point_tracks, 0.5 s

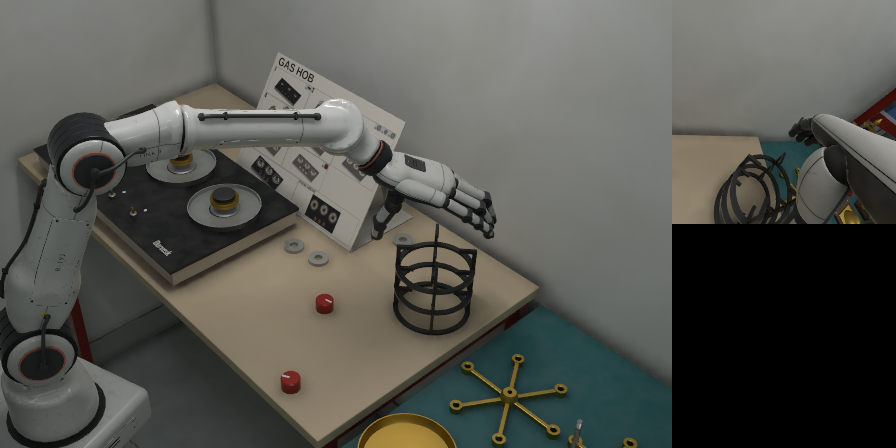R 176 12 1618, 16 78 60, 99 -12 -11, 136, tips 21 -33 164, 30 166 165, 6 167 166, -18 168 161, -40 164 133. Base. Camera 1187, 0 -79 -61
0: (424.0, 176.4, 1.546)
1: (388.2, 234.2, 1.626)
2: (472.6, 224.4, 1.610)
3: (0.021, -0.033, 0.164)
4: (0.030, 0.166, 0.165)
5: (0.006, 0.167, 0.166)
6: (-0.018, 0.168, 0.161)
7: (-0.040, 0.164, 0.133)
base: (0.000, 0.000, 0.000)

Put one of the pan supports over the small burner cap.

0: (423.0, 195.2, 1.574)
1: (387.8, 251.1, 1.654)
2: (470.7, 241.7, 1.637)
3: (0.021, -0.034, 0.164)
4: (0.030, 0.167, 0.165)
6: (-0.018, 0.167, 0.161)
